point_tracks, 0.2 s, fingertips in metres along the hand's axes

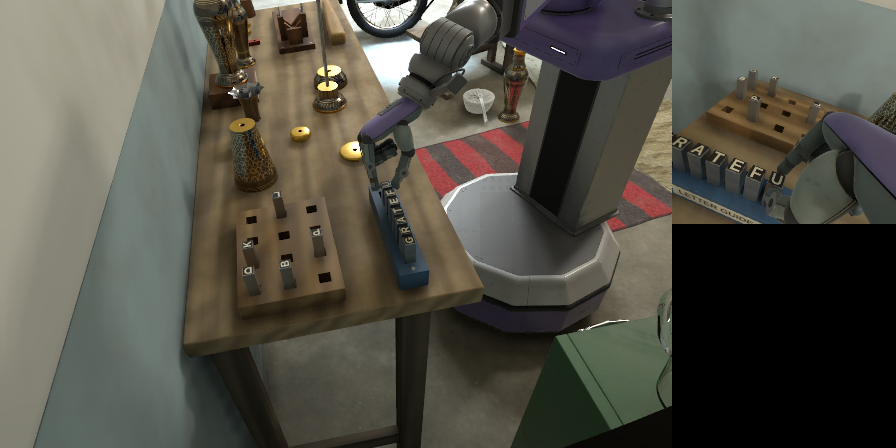R 82 -69 776, 10 94 32, -99 13 -7, 1, tips 16 33 121, 15 66 123, 7 33 70, -8 29 65, -17 31 57. Base. Camera 564, -9 -72 -69
0: (380.3, 106.1, 0.738)
1: (391.5, 180.3, 0.777)
2: (378.8, 181.8, 0.775)
3 thumb: (0.016, 0.033, 0.121)
4 index: (0.015, 0.066, 0.123)
5 middle: (0.007, 0.033, 0.070)
6 ring: (-0.008, 0.029, 0.065)
7 little: (-0.017, 0.031, 0.057)
base: (0.000, 0.000, 0.000)

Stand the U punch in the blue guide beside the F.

0: (379.2, 95.2, 0.724)
1: (393.8, 170.8, 0.764)
2: (374.5, 173.2, 0.761)
3 thumb: (0.016, 0.025, 0.121)
4 index: (0.015, 0.070, 0.123)
5 middle: (0.007, 0.034, 0.079)
6 ring: (-0.008, 0.030, 0.071)
7 little: (-0.018, 0.031, 0.062)
